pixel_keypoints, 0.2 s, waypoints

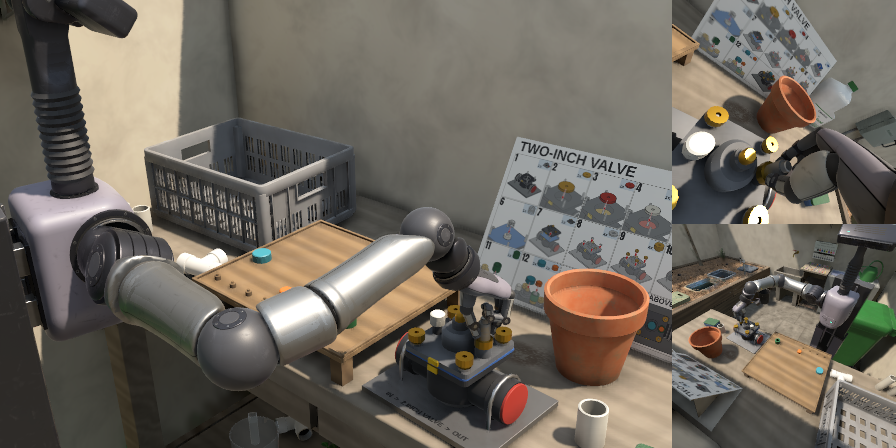R 212 150 1132, 4 90 43, 95 -17 27, 4, tips 12 28 104, 13 52 105, 5 37 57, -8 34 51. Base. Camera 768, -4 -91 -42

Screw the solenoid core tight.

R650544500640656502653654498t504528487i506472486m500500497r500500498 B500500500
